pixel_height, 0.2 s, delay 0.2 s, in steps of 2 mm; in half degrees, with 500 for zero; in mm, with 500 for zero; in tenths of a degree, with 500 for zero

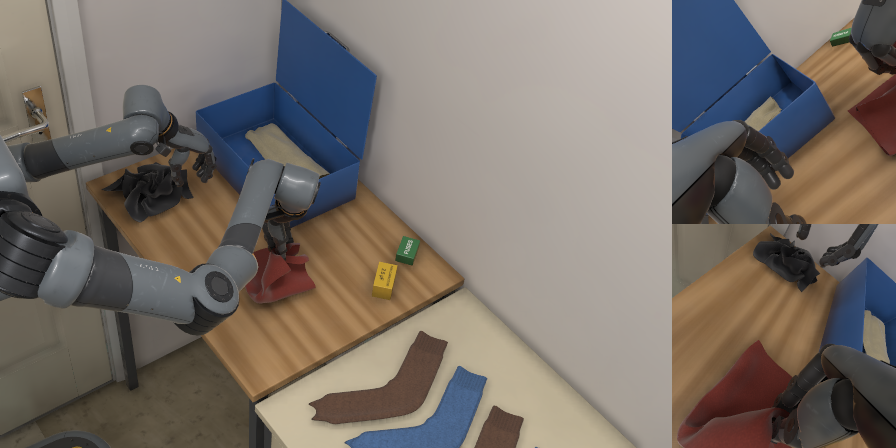R -23 1353 1279, 16 96 -23, -46 27 84, 0, tips 16 37 125, 24 52 125, 6 52 126, -13 48 122. L -216 1299 1432, -8 100 -6, -84 -9 -54, 37, tips 16 -20 123, 26 -73 125, 6 -73 125, -15 -73 121. Base. Camera 2242, 5 70 71, 100 -7 0

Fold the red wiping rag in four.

R274249438484493483500t504534485i498480491m500489494r500500500 L190176471500500500501i500500500r500501501 B500500500
